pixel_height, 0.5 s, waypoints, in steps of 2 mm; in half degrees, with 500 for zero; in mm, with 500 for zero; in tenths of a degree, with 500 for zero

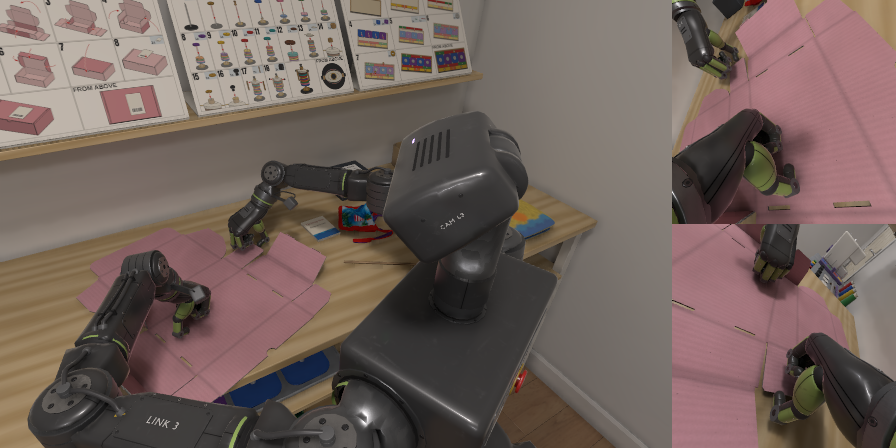R -217 705 883, -1 100 0, -81 -1 -58, 12, tips 14 13 108, 20 37 69, 6 44 74, -10 41 66, -21 39 60. L -292 721 635, -8 98 -16, -40 -18 -90, 9, tips 17 -16 107, 20 -37 68, 6 -44 74, -10 -40 66, -22 -39 60. Base. Camera 1466, 1 57 82, 100 -2 0

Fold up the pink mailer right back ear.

R243248389514499479497t502503498i500500500m500500499r500500499l500500500 L196330367502500499499t499500499i500500500m500500500r500500500l500500499 B500500500
